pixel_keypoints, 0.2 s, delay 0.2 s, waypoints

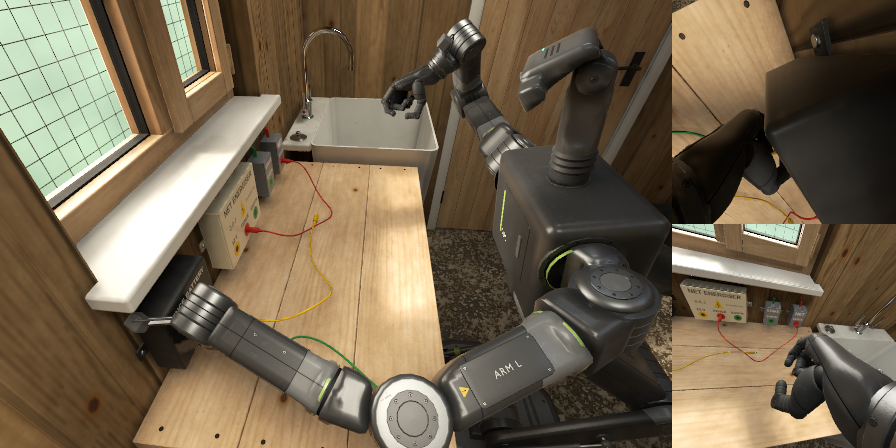R 163 -268 886, -19 93 33, -86 -32 41, 13, tips 17 27 107, 17 66 108, 6 44 74, -10 40 66, -22 39 59. L -240 174 705, -19 -29 94, 1 -96 -29, 1, tips 17 -35 106, 19 -57 107, 6 -45 63, -10 -43 56, -22 -42 51. Base. Camera 641, -1 -79 -62

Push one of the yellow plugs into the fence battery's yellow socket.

R573268501566345503557342499t499500500i500500500m500499501r500500500l500500499 L368675499377617500378627498t504476484i505523483m500499499r500498499l500499500 B500500500
